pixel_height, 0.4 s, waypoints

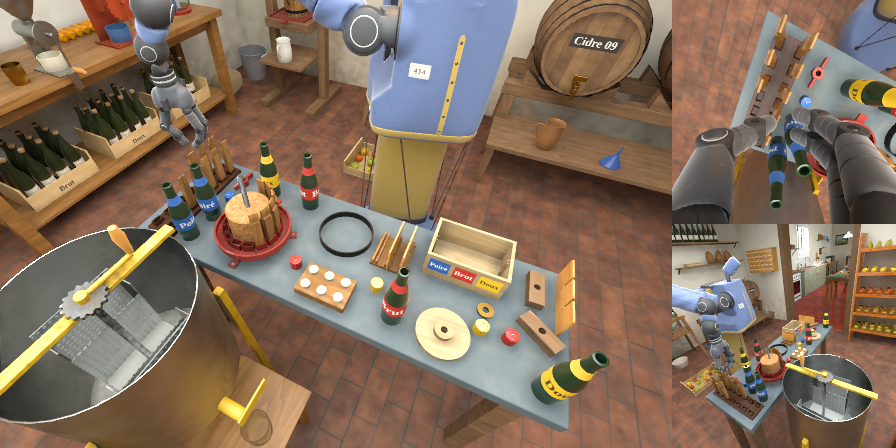R -444 586 861, 3 100 0, 100 -3 -9, 19, tips 0 -21 177, 15 19 178, -15 20 178. Base. Camera 824, 1 75 66, 100 -1 0

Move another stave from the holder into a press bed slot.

R187143191500536500499i500499500m500499500 B500500500
